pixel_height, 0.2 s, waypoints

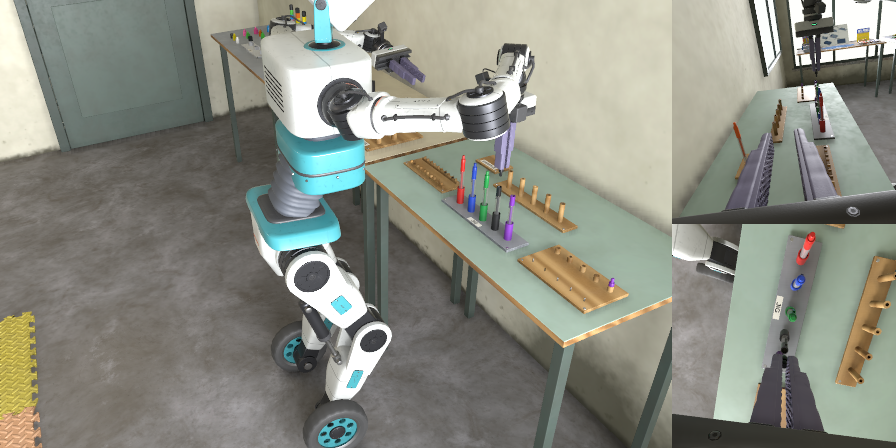R 377 689 1329, 0 100 0, 87 0 49, 6. L 225 648 1840, 51 24 -83, -85 0 -52, 26. Base. Camera 890, -2 54 84, 100 4 0

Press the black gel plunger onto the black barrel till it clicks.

R500171176500500500494 L416078243500500500500 B500500500
